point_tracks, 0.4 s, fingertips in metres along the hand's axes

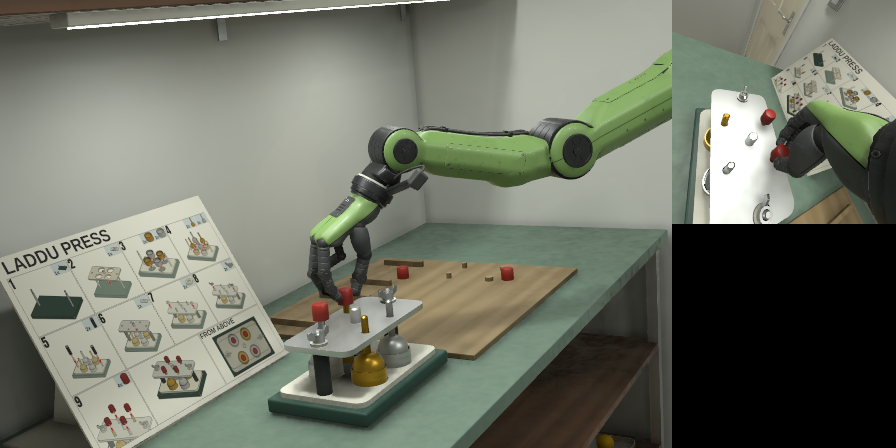R 13 97 1392, 9 98 20, -94 15 -31, 15, tips 14 31 124, 23 62 125, 6 61 125, -11 43 56. Base. Camera 521, -10 -97 -21
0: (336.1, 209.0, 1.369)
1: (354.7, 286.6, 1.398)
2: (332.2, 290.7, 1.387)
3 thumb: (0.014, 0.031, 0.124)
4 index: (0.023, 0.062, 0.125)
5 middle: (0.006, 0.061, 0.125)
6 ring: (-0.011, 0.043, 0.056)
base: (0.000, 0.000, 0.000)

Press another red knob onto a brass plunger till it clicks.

0: (337.0, 215.9, 1.371)
1: (350.7, 294.1, 1.398)
2: (337.7, 296.5, 1.391)
3 thumb: (0.016, 0.058, 0.113)
4 index: (0.021, 0.048, 0.120)
5 middle: (0.005, 0.047, 0.119)
